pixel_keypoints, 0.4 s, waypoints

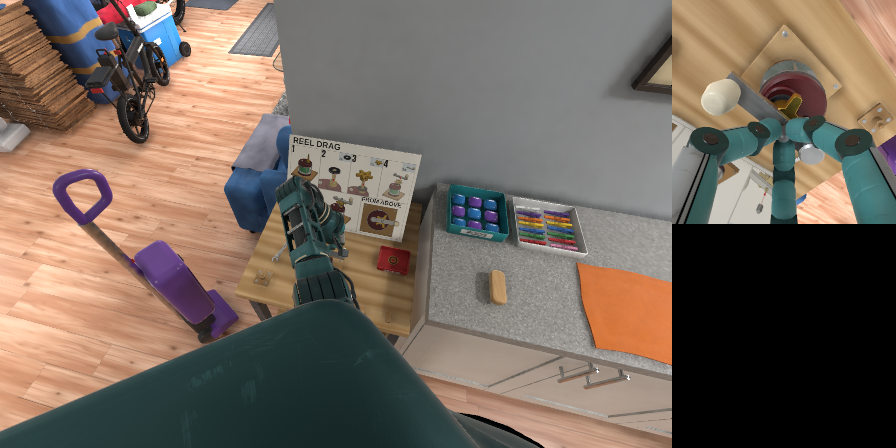R -34 68 864, -6 56 83, -100 -4 -5, 6, tips 0 -11 152, 9 5 153, -10 6 152. Base. Head 66 54. Camera 898, 0 -59 -81

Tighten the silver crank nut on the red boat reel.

R489503494489538496485532503t500506497i493495496m507495497
